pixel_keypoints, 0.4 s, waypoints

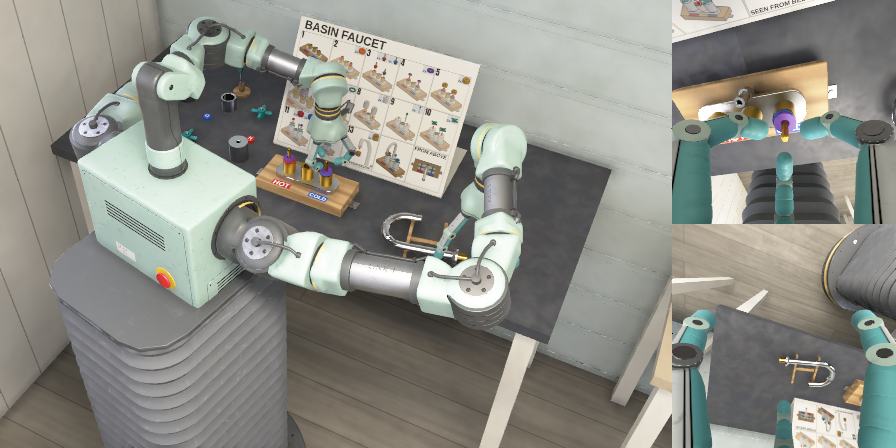R 272 34 1533, -4 71 71, -80 -45 41, 142, tips 0 -82 147, 71 41 147, -71 41 147. L -24 -149 1927, -3 71 71, 99 11 -6, 36, tips 0 26 133, 22 -13 132, -22 -12 132. Base. Camera 2205, 3 -71 -71

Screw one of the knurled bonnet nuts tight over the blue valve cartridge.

R649457500675554500603497500t500500500 L490341493499401493479399493t500500500i499501500m501501500 B500500500
